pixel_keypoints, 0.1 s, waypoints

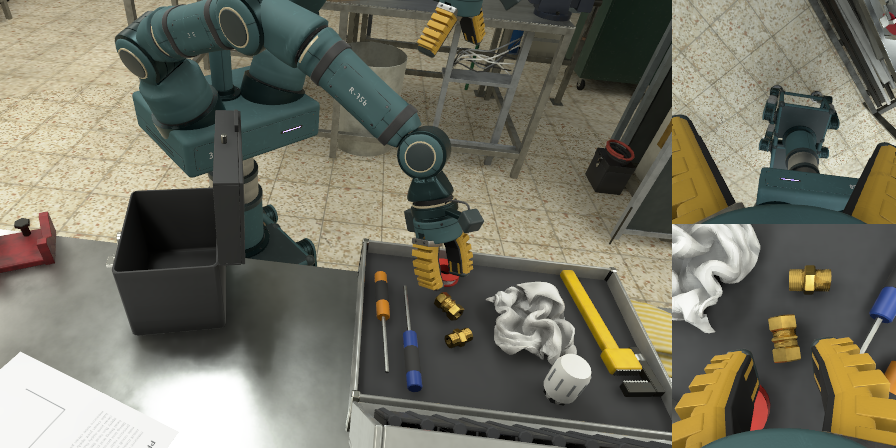R 172 79 743, 22 94 26, -82 32 -48, 38. L 203 -312 841, -7 76 64, -77 37 -52, 87. Camera 1537, 7 -76 -64

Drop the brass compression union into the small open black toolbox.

R596482506621579505598599508 L629134500592246498632230501
